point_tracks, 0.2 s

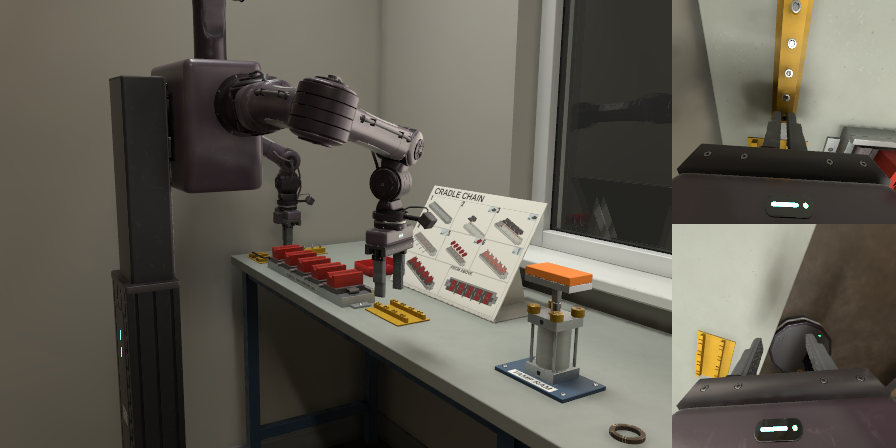R 106 125 1258, 0 99 17, -58 14 -81, 59. L -160 71 2092, -1 98 17, 49 16 -86, 8. Base. Camera 471, 0 -98 -17
0: (389.1, 226.4, 1.237)
1: (398.1, 281.6, 1.290)
2: (377.7, 290.3, 1.226)
10: (286.5, 208.5, 2.071)
11: (288.4, 245.1, 2.080)
12: (284.9, 243.6, 2.104)
base: (0.000, 0.000, 0.000)

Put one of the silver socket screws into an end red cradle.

0: (389.1, 226.4, 1.237)
1: (398.0, 281.6, 1.290)
2: (377.7, 290.3, 1.226)
10: (286.4, 206.3, 2.070)
11: (287.9, 242.8, 2.082)
12: (285.3, 241.6, 2.100)
